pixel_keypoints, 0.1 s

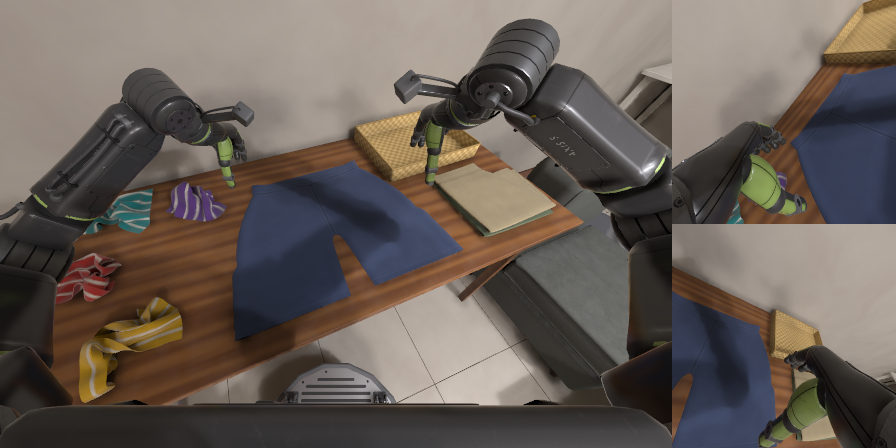R 172 -129 478, 0 62 79, 0 -79 62, 96, tips 15 -12 123, 21 106 124, 4 106 125, -13 107 122, -28 104 102. L -227 -128 551, 0 62 79, 2 78 -62, 81, tips 15 1 124, 21 -94 125, 4 -95 125, -12 -95 122, -28 -95 107. Base. Head 0 52. Camera 1351, 0 -62 -79

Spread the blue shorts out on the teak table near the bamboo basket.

R606308501 L388353582403437585409406554t500487500i500512500m500512500r500512500l501511502 B500500500 E501500
